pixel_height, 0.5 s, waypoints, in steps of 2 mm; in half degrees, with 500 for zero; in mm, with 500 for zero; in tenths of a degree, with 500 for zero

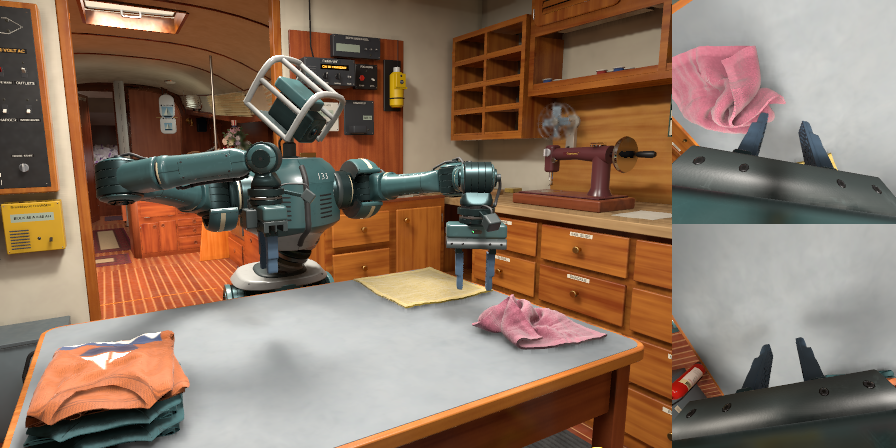R -138 225 895, 0 100 -1, 43 -1 -90, 34. L 269 270 891, -1 100 -3, -98 0 19, 44. Base. Camera 1165, 0 16 99, 100 2 0

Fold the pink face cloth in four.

R268264470500500500500 L473295435504521500497 B500500500
